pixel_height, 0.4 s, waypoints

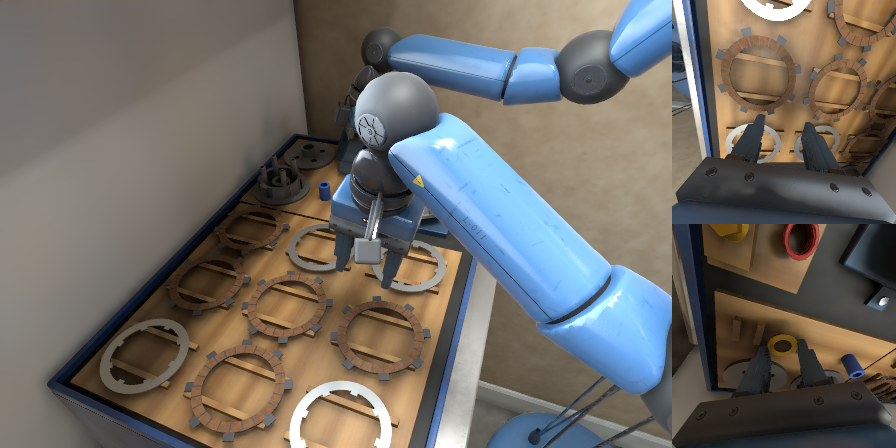R -9 452 744, -34 94 -4, 13 0 -99, 38. L 16 393 386, -13 98 12, -91 -17 38, 52. Base. Camera 476, -4 64 77, 100 6 0

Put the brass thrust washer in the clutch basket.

R380145097500500500496 L365266083 B500500500
